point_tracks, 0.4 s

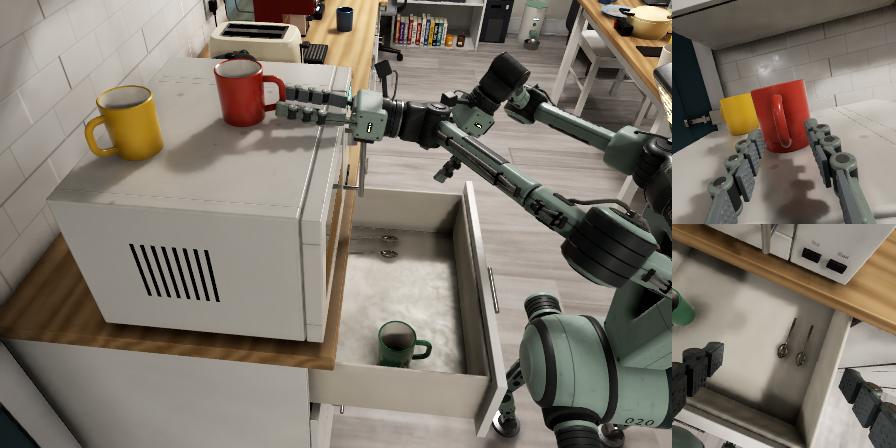R 208 -134 1078, -53 67 52, -10 -66 74, 116. L -77 -205 818, -99 -15 -5, 7 -66 75, 46. Camera 1631, 1 -75 -67
0: (465.6, 120.0, 1.016)
1: (437.1, 180.6, 1.028)
2: (421.8, 145.6, 1.129)
10: (359.6, 112.3, 0.824)
11: (291.7, 91.6, 0.843)
12: (286.3, 110.3, 0.794)

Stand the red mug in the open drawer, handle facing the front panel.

10: (359.6, 112.4, 0.824)
11: (290.2, 96.9, 0.828)
12: (288.0, 104.6, 0.808)
